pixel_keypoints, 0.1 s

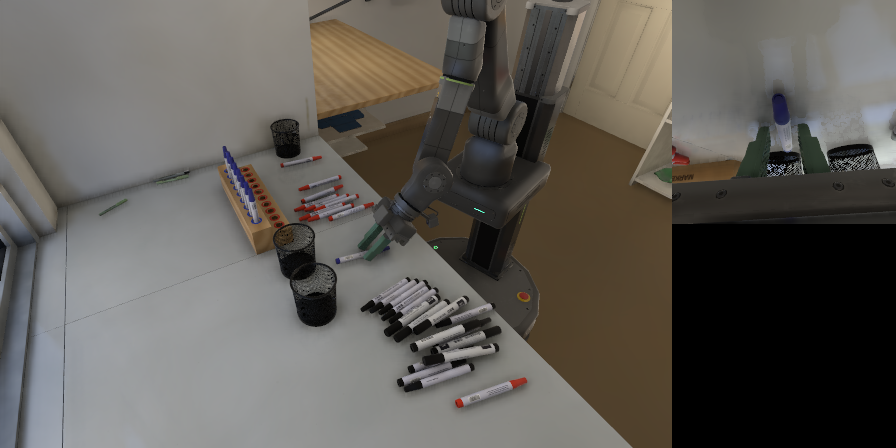R 72 61 944, -61 72 35, 30 61 -73, 27. Base. Camera 1503, -4 -76 -65

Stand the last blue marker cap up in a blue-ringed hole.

R563482500528533489531541510 B500500500
